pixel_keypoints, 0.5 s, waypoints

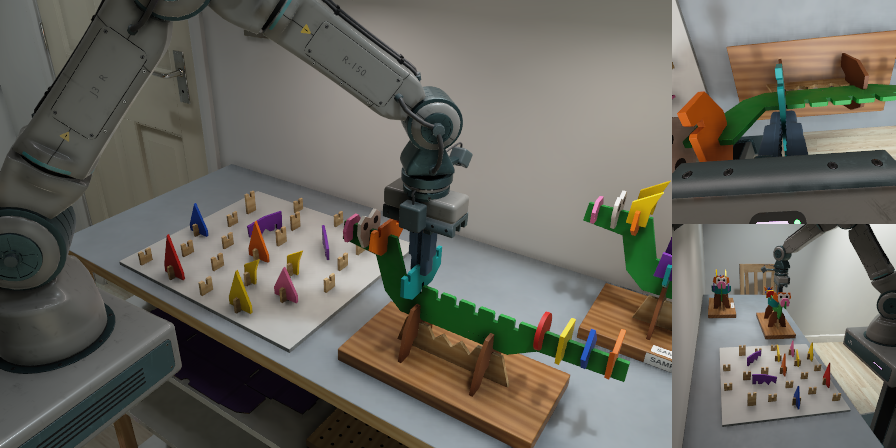R 126 60 866, 2 88 48, 80 28 -54, 5. Base. Camera 653, -2 -88 -48

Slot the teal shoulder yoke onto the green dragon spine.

R587471514578574511589581514 B500500500
